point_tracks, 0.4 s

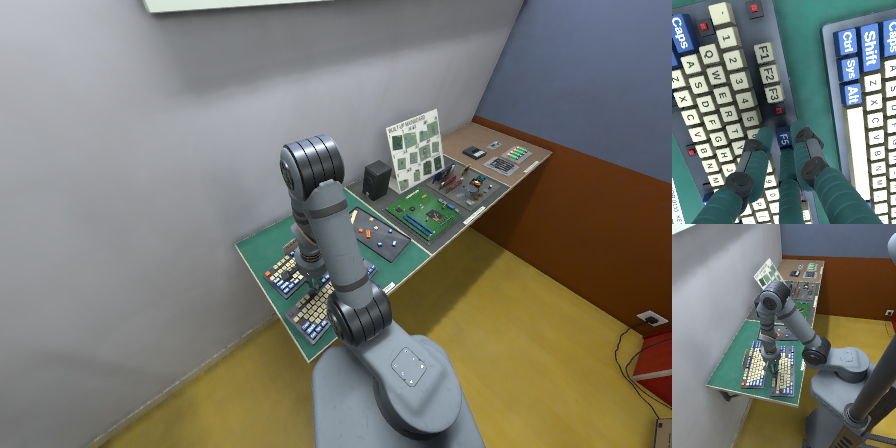R -71 217 805, 0 67 74, -98 -14 12, 22. Base. Camera 790, 0 -67 -74
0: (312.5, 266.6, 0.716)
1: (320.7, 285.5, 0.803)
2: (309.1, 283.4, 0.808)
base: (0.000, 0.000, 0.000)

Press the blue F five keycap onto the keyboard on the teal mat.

0: (313.0, 266.7, 0.720)
1: (318.1, 285.0, 0.808)
2: (312.6, 284.0, 0.811)
